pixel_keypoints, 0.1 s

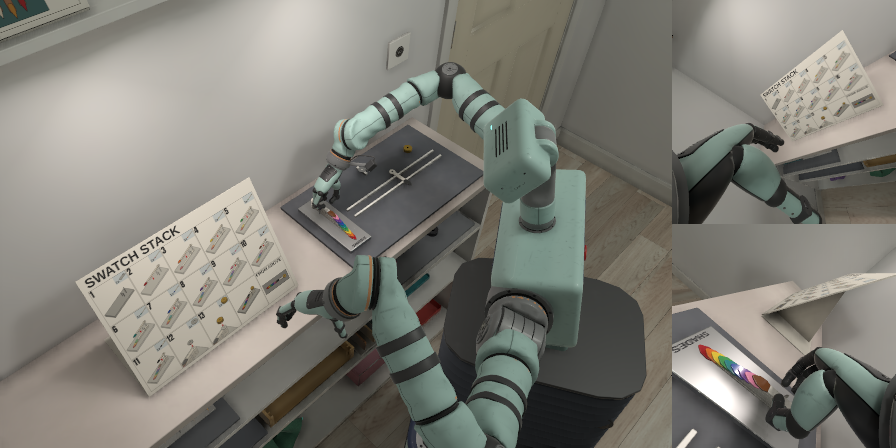R -23 -48 1548, 3 70 72, -78 47 -42, 6, tips 15 26 90, 15 52 92, 6 36 62. L -37 171 995, 0 67 75, 96 21 -19, 81, tips 13 10 103, 18 -89 104, 3 -90 105. Base. Camera 1184, 0 -67 -75

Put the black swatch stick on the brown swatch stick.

R505405502507454503501459505t500499500i500500500m500500500 L475588499506662499449640499 B500500500
